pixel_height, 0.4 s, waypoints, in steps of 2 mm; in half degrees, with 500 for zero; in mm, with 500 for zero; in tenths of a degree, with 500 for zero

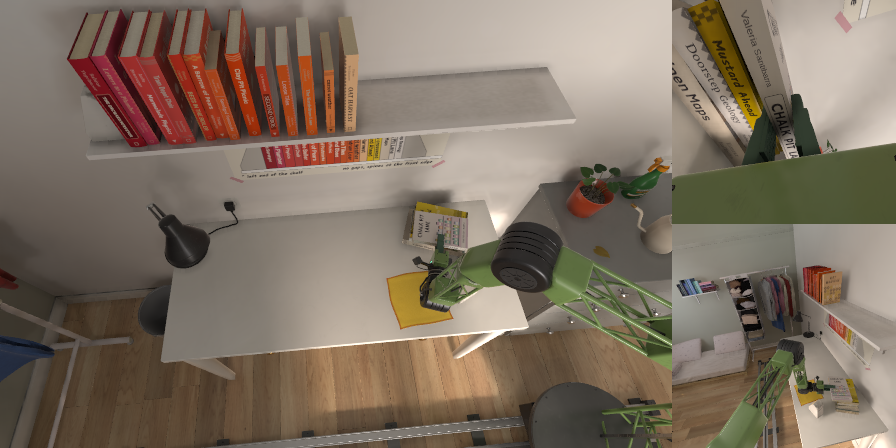R 368 1215 647, 20 1 98, 0 -100 1, 19. Base. Camera 2093, -1 87 50, 100 2 0

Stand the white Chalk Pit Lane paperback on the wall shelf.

R439228506500495539490 B500500500
